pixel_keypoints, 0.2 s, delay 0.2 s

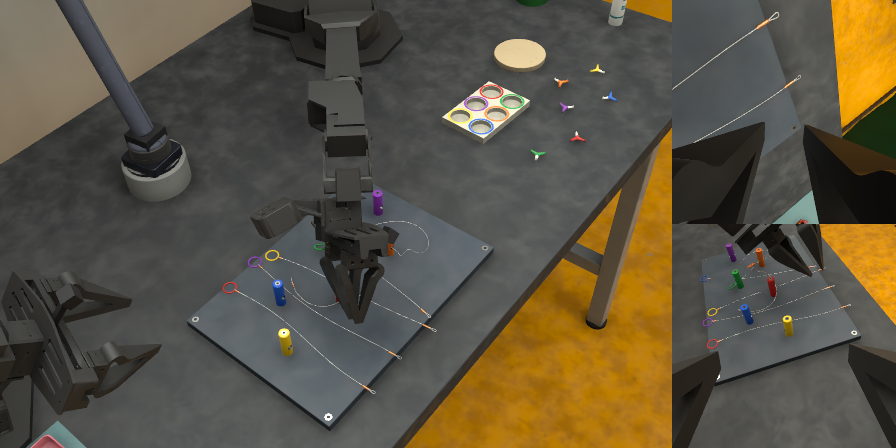R -203 105 785, 69 1 73, 57 61 -55, 66. L 20 104 927, 4 99 15, 34 12 -93, 20. Camera 819, -7 -69 -72

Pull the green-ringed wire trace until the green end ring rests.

R181671500280611500317699500 L521477506531628518524614514
